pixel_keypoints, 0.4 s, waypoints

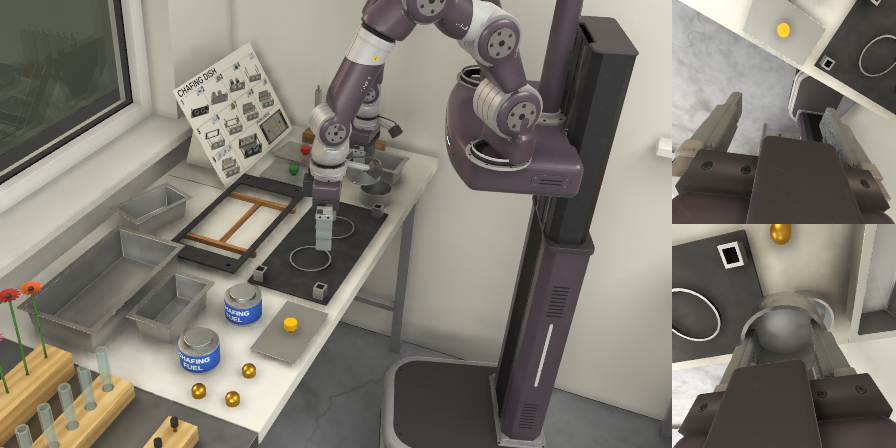R 73 -151 1980, -3 83 56, 39 -51 77, 60. L -19 9 1456, -4 83 55, 8 -55 83, 94. Base. Camera 1861, 4 -83 -55

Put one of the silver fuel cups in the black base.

R509397463500471461514447466 L491426500492482500487531500 B500500500
